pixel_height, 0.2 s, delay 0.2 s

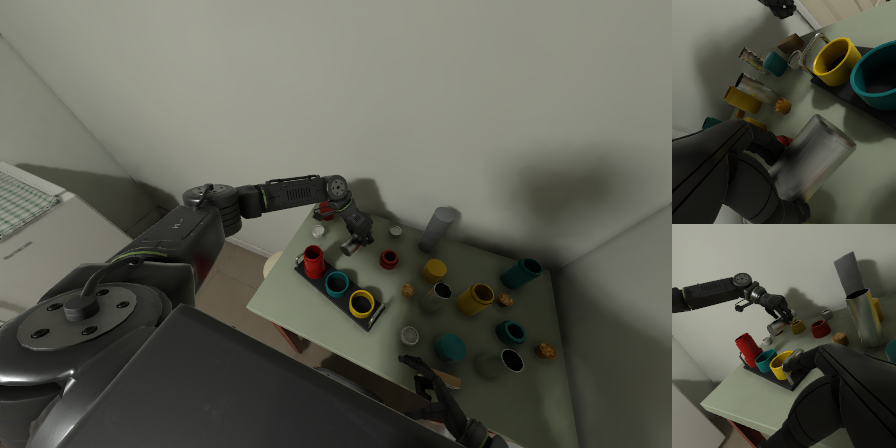R 138 576 24, -92 34 20, 21 0 98, 81, tips 13 -11 103, 20 89 104, 5 90 105, -8 34 55, -18 33 50. L 75 593 411, 14 98 16, -74 0 68, 36, tips 12 -13 104, 20 -61 105, 5 -62 105, -9 -35 47, -18 -35 43. Base. Head 23 52. Camera 678, 0 78 62, 100 0 0

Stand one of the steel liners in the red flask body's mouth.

R401386102500500500500t500500500i500500500m500500500l500500500 L358240085500456499486t502475494i499512497m500513496r500500500l500500500 B500500500
